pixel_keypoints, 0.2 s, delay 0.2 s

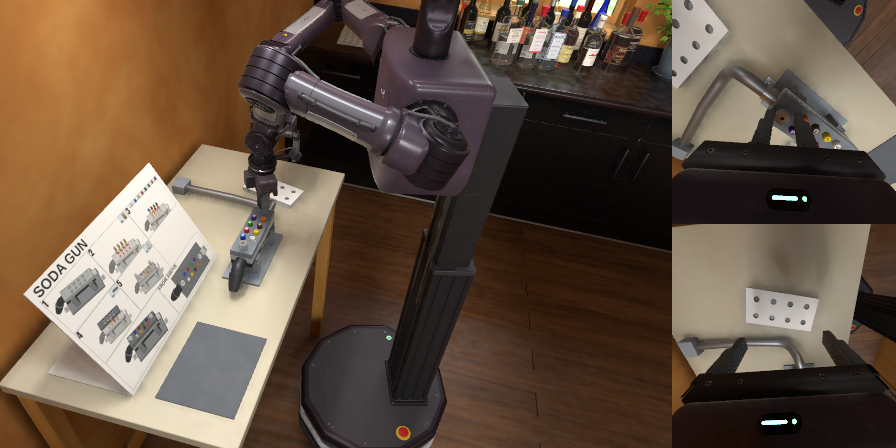R -177 -207 1424, -9 75 65, 97 22 -11, 110. L -192 -47 1294, -9 74 66, 35 64 -68, 29. Base. Camera 1812, 9 -75 -66

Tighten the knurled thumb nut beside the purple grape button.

R439337500417386500460399500 L426416501431478504422466496 B500500500
